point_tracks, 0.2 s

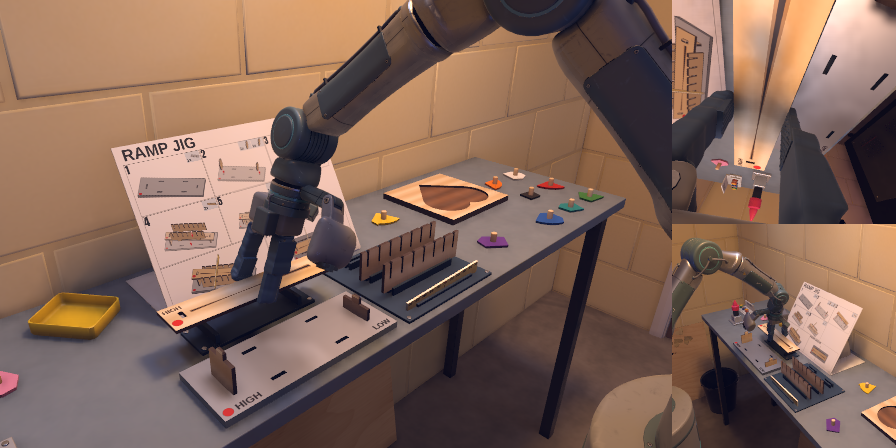R -108 108 814, -25 95 20, 68 32 -66, 59. Camera 505, 1 -91 -42
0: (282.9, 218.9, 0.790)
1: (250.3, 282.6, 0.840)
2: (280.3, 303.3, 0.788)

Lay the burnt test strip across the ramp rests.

0: (299.7, 213.2, 0.763)
1: (264.9, 280.9, 0.806)
2: (293.0, 299.4, 0.760)
